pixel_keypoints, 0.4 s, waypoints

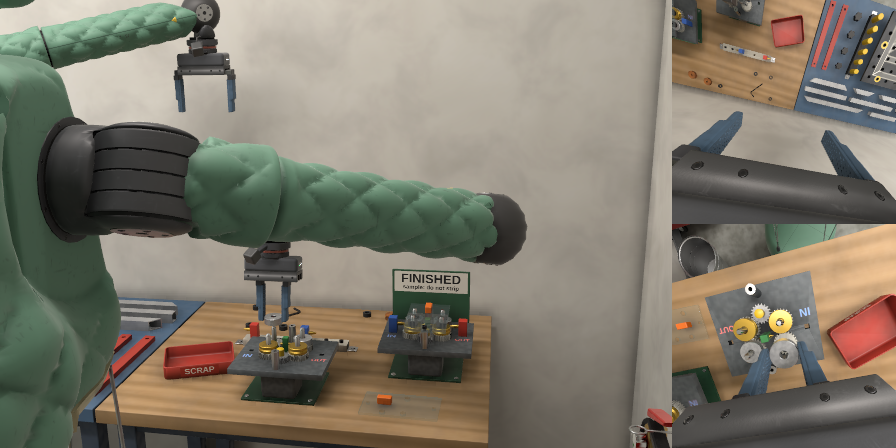R -128 186 1549, -1 100 9, -98 -3 20, 37. L -299 -271 1748, 2 97 25, -98 -3 19, 110. Base. Camera 718, -3 -97 -26

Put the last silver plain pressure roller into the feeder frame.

R437552502448639502426638501 L367245500 B500500500
